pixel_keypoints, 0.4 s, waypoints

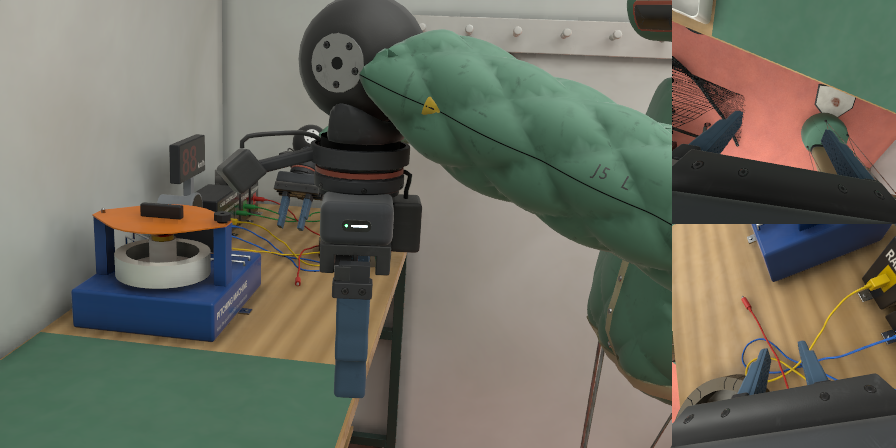R -105 -1 1803, -21 93 -29, -95 -12 30, 39. L 12 89 582, -3 96 26, 4 -26 96, 110. Base. Camera 572, 3 -96 -26

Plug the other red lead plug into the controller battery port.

R462462447475538449449538436 L521445499 B500500500
